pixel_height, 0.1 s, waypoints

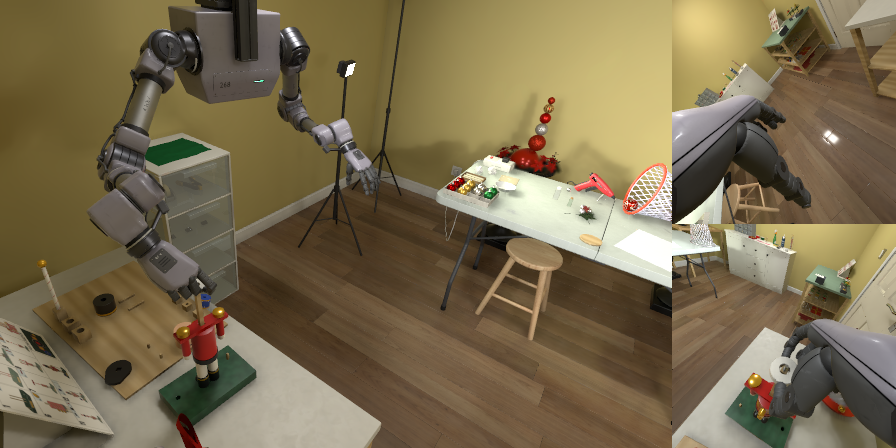R -253 579 660, 16 94 30, 84 3 -54, 21, tips 15 22 108, 23 70 110, 5 45 63, -12 43 56, -28 40 51. L 135 659 1385, 15 99 1, -64 9 76, 96, tips 15 12 123, 26 -105 124, 5 -106 125, -16 -106 122, -40 -102 103. Base. Camera 898, 4 51 86, 100 -7 0

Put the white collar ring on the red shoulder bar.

R196292309498500500485t501508498i499493498m500500500r500500500l500500500 L358186240 B500500500
